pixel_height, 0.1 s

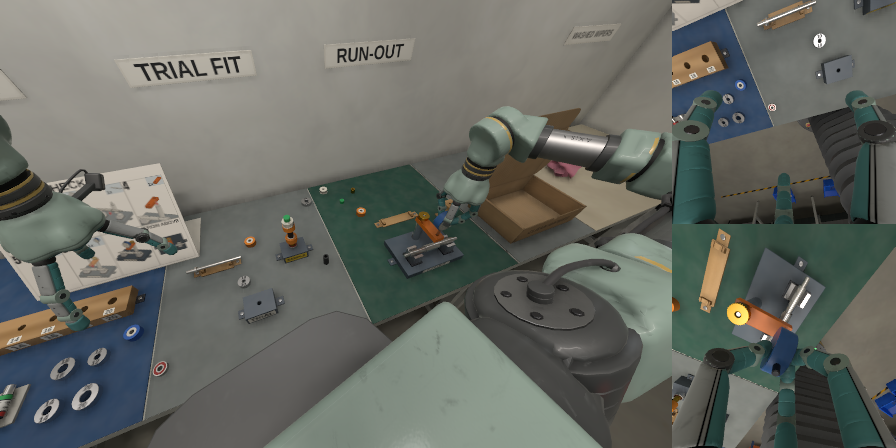R 301 432 417, -2 100 2, 35 3 -94, 13, tips 0 -23 147, 7 8 143, -6 8 142. L -366 324 195, -1 100 0, 83 0 55, 142, tips 0 82 147, 71 -41 147, -71 -41 147. Base. Camera 615, 0 73 68, 100 0 0

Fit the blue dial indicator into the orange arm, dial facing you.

R445222170500500500496t500533480i496477491m500478493 L113270292500500500500 B500500500
